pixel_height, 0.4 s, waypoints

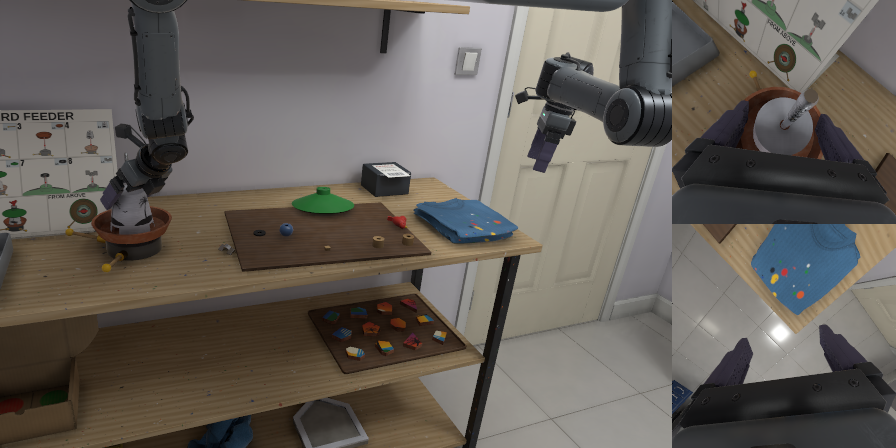R 514 344 1239, -15 99 5, 20 -2 98, 94. L -432 447 1099, -57 73 38, 55 0 83, 94. Base. Camera 576, 3 40 91, 100 -7 0

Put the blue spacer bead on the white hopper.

R536159232 L133185157
